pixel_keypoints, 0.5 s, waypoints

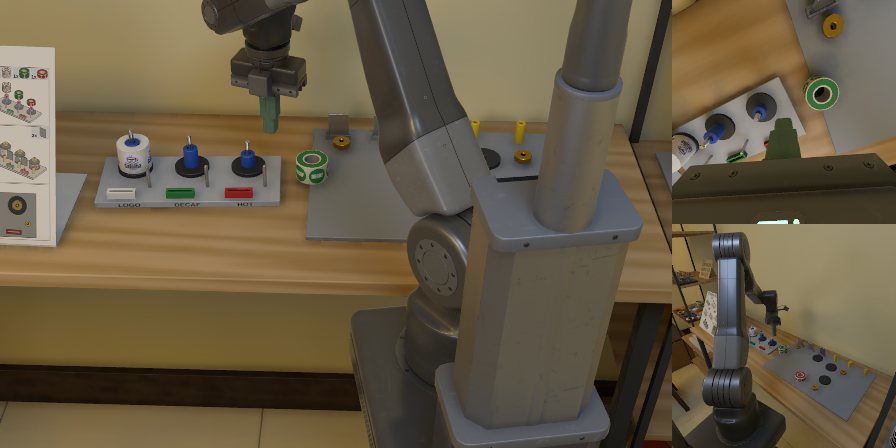R -106 -162 1594, -1 78 62, 94 21 -26, 0. Base. Camera 975, 1 -78 -62

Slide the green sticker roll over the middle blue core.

R476287514454380511497381515 B500500500
